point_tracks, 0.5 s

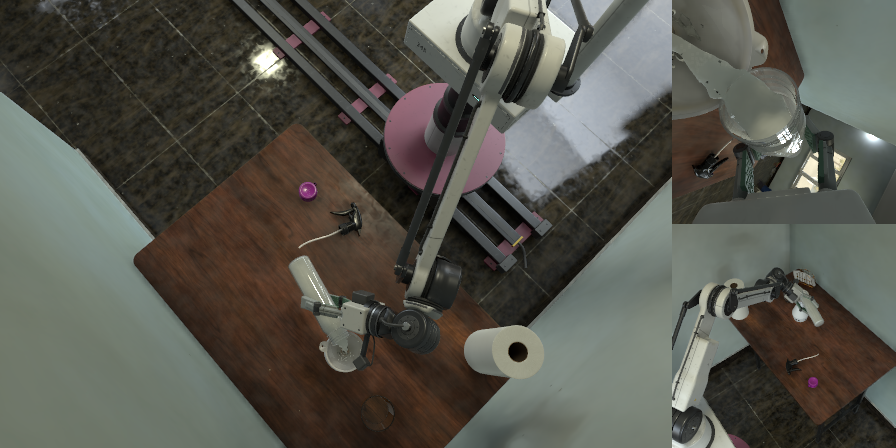R -46 167 1075, -79 -15 60, -61 3 -79, 48. Camera 1287, 1 -25 -97
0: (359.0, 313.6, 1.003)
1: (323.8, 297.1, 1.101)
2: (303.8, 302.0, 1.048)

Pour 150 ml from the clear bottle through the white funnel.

0: (359.8, 314.4, 1.002)
1: (323.2, 297.0, 1.097)
2: (305.0, 302.0, 1.047)
